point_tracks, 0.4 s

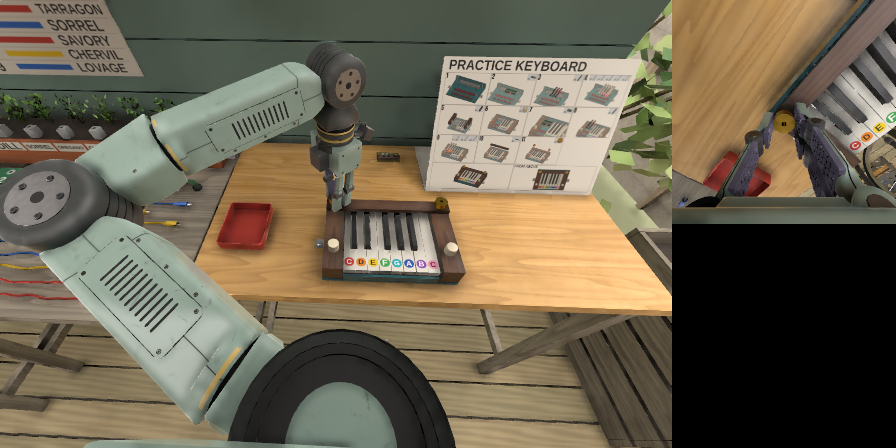R 0 -61 575, 0 62 79, 61 62 -49, 25. Base. Camera 494, 0 -62 -78
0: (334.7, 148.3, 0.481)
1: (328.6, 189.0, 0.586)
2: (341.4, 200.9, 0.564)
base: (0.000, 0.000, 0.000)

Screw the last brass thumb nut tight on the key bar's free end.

0: (334.7, 148.8, 0.480)
1: (336.0, 192.2, 0.580)
2: (333.0, 198.6, 0.569)
